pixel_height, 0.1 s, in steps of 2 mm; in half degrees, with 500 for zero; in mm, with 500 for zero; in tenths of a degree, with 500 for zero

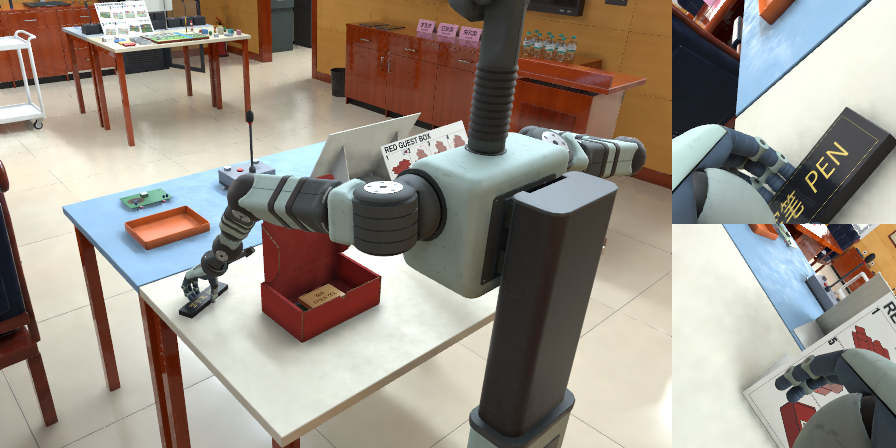R 353 681 1473, -7 100 4, -81 -8 58, 64, tips 12 1 104, 20 77 106, 5 78 105, -9 34 55. L -314 834 1234, 0 100 1, 88 1 -48, 36, tips 14 -15 104, 17 -63 105, 3 -63 105, -11 -62 103. Base. Camera 1629, 1 45 89, 100 -2 0

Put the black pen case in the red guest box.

R457205474500500500501t500500500i500500500m500500500r500500499 L203295398500500500484t500486497i500509499m500505499r500503499 B500500500
